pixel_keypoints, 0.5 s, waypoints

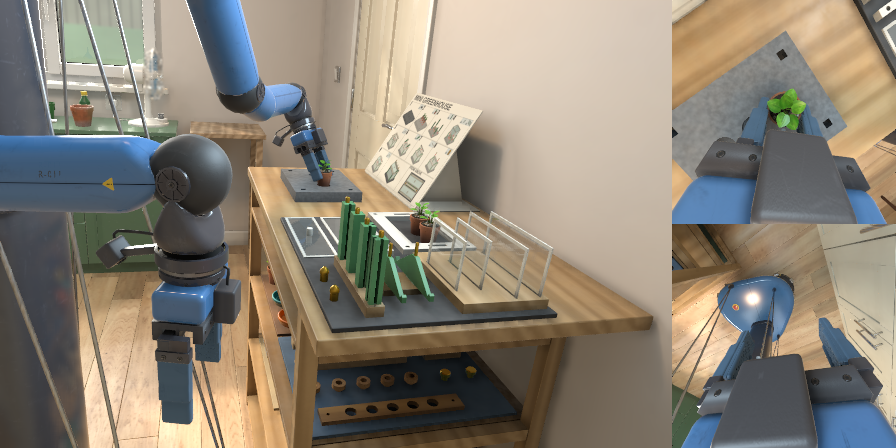R -152 165 552, -8 94 33, -5 33 -94, 94. L -38 -135 1400, 36 93 6, -51 25 -83, 43. Base. Camera 393, 8 -94 -33

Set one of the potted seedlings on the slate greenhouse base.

L469366501480430504490425499 B500500500
